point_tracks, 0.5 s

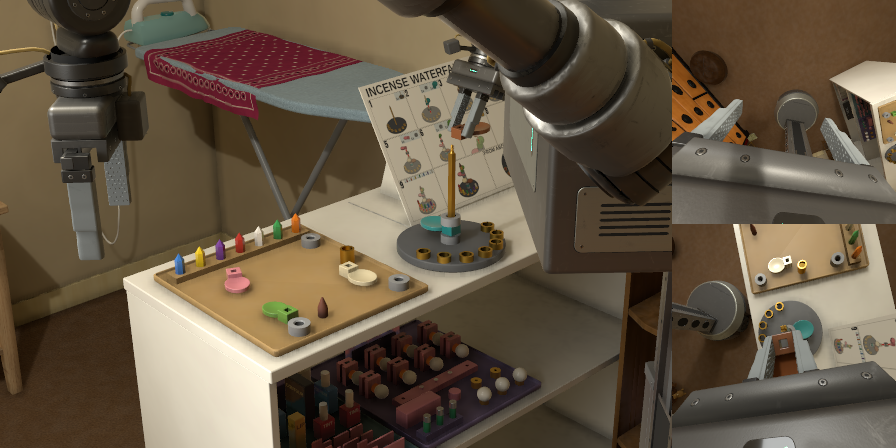R 233 -177 2041, -34 94 8, -64 -30 71, 26. L -208 -6 989, 3 91 40, 2 -40 91, 110. Camera 1688, -3 -91 -40
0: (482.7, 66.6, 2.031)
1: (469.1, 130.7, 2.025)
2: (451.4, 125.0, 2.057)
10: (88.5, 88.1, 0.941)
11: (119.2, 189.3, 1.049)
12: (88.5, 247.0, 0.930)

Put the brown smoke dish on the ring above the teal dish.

0: (474.2, 80.1, 2.026)
1: (456.1, 142.9, 2.030)
2: (448.2, 140.3, 2.044)
10: (88.2, 88.3, 0.940)
11: (118.9, 189.6, 1.048)
12: (88.4, 247.3, 0.929)
